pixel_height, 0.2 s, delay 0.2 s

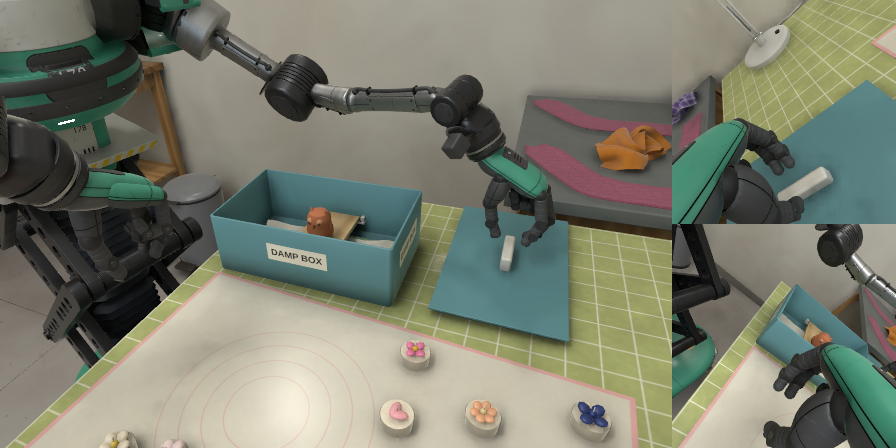R -250 297 417, 0 100 0, 39 0 92, 32, tips 15 23 124, 24 70 125, 6 70 125, -10 40 66, -21 39 59. L 252 396 577, 0 100 0, -92 0 39, 30, tips 15 -24 124, 23 -69 125, 6 -69 125, -10 -40 66, -21 -39 60. Base. Camera 458, -3 53 84, 100 5 0

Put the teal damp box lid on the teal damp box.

R133256161t500500501m500500500r500500500l500500500 L508248033500500500496t500496500i500503500m500503500l500500501 B500500500
